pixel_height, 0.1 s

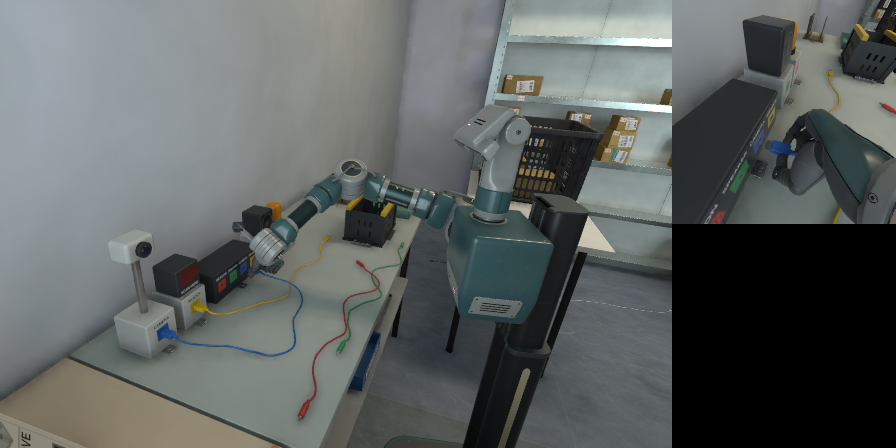R -215 591 966, -46 87 16, 35 1 94, 6, tips 18 32 107, 18 60 108, 7 45 63, -10 42 56, -22 41 51. Base. Camera 630, 2 39 92, 100 -5 0

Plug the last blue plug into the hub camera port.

R254272040501500500494t500510495i502489494m500499500r500500500l500500500 B500500500
